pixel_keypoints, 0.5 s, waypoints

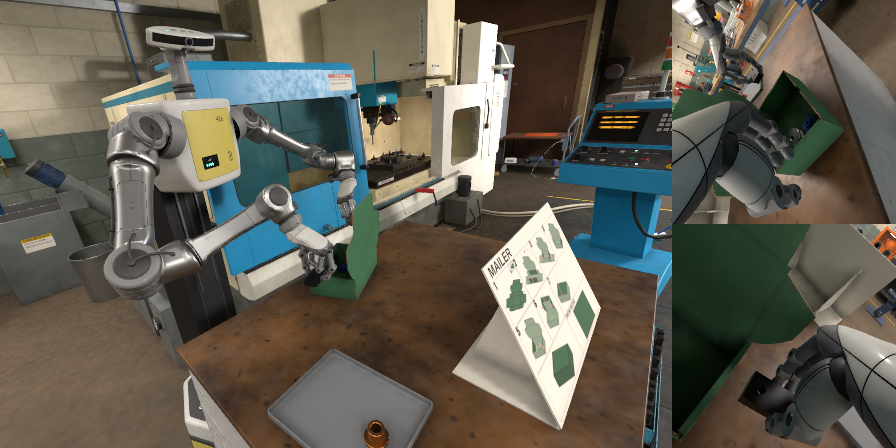R -46 135 861, 3 92 40, 93 12 -35, 28, tips 14 21 134, 26 65 136, 7 65 135, -11 47 60. L 68 -19 1177, 43 88 20, 37 -37 85, 30, tips 15 -27 134, 25 -74 135, 6 -74 135, -11 -75 132. Base. Camera 1404, -9 -93 -36

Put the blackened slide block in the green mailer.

R495496632490549617500551631t501531492i497484494m499487494r500500500 L503448501520487505515496497t500500500i500500500m500501500 B500500500
